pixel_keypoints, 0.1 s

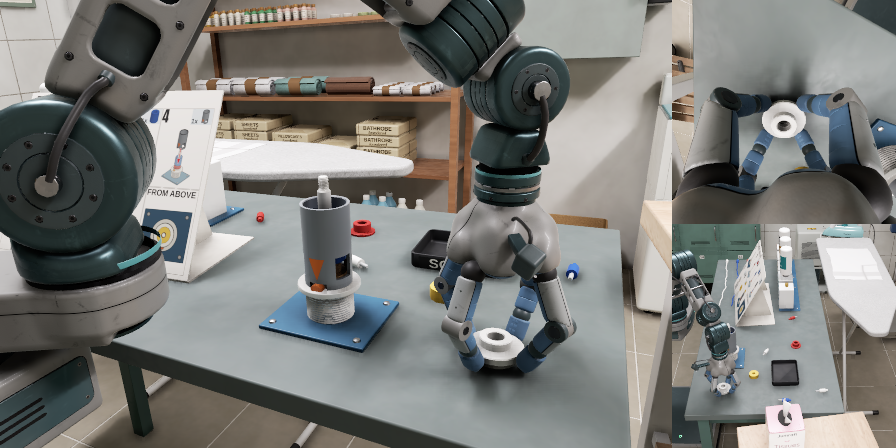R 168 124 541, 4 94 34, -63 -24 74, 53, tips 0 -36 157, 36 0 157, 0 36 157, -36 0 158. Base. Camera 328, -5 -94 -33

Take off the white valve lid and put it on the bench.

R664521503681695513634662493t500511496i482500493m500481493r519500493 B500500500
